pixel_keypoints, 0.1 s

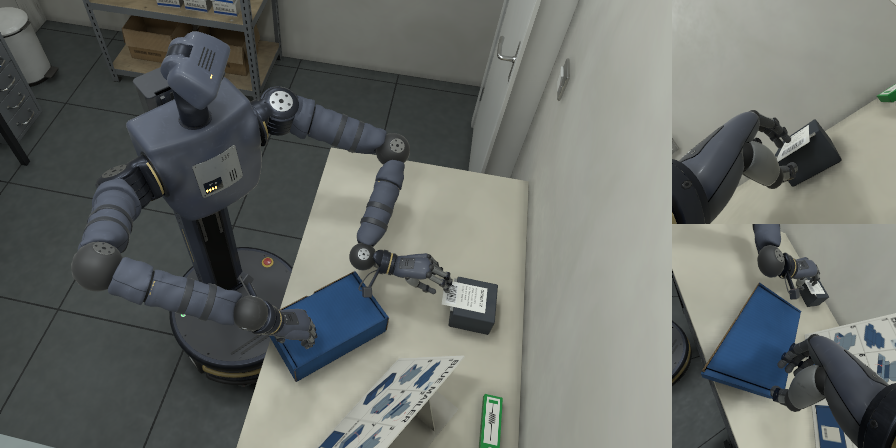R -108 269 1391, -11 61 78, 92 -23 31, 29, tips 15 25 124, 21 69 126, 4 69 126, -12 70 122, -27 71 109. L 275 173 1547, 71 54 46, -67 29 68, 31, tips 15 -24 124, 24 -70 125, 6 -70 125, -10 -40 67, -21 -39 60. Base. Camera 1437, 1 -59 -81

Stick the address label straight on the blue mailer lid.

R457628500447670501463662499t500500500i500500500m500500500r500500500l500500500 L579565500600602501617595498t500500500i500500501m500500500r500500499l500501500
